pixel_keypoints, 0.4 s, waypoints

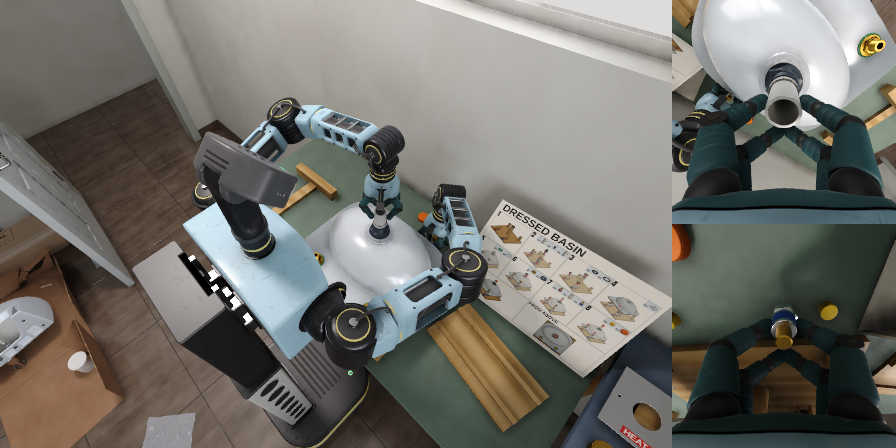R 315 65 1113, -4 65 76, 63 60 -49, 18, tips 19 -17 131, 19 17 130, -19 6 127, -19 -5 127. L 118 -38 892, 8 58 81, -99 -7 14, 29, tips 18 22 131, 19 -23 131, -19 -7 127, -19 8 127. Base. Camera 1013, -7 -58 -81

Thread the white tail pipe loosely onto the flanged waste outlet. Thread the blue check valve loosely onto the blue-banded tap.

R611452396597491402603498408t499519492i504471484m500484491r500515491 L545431499531476500555478498t500507500i500493500m500481503r500519503 B500500500
